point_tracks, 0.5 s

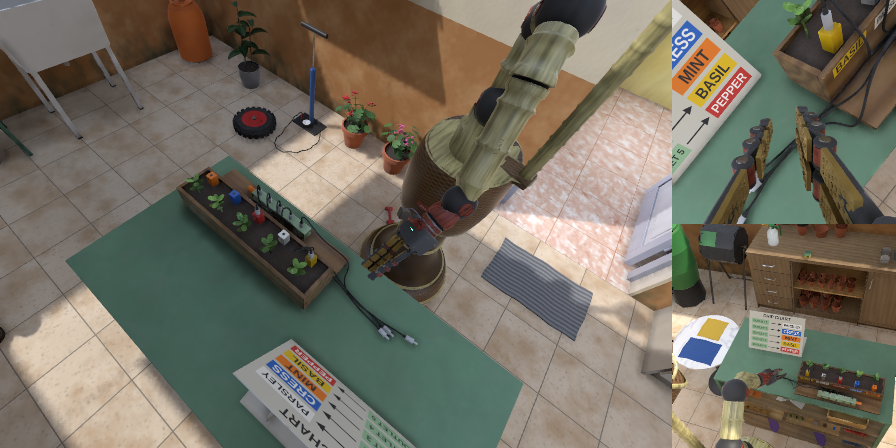R 102 121 842, -71 63 32, -14 -57 81, 26. Base. Camera 920, 9 -54 -84
0: (407.5, 240.8, 0.804)
1: (374.8, 273.9, 0.824)
2: (370.7, 262.0, 0.861)
base: (0.000, 0.000, 0.000)

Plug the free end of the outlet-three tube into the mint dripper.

0: (403.1, 260.6, 0.766)
1: (374.4, 293.0, 0.816)
2: (376.0, 280.3, 0.854)
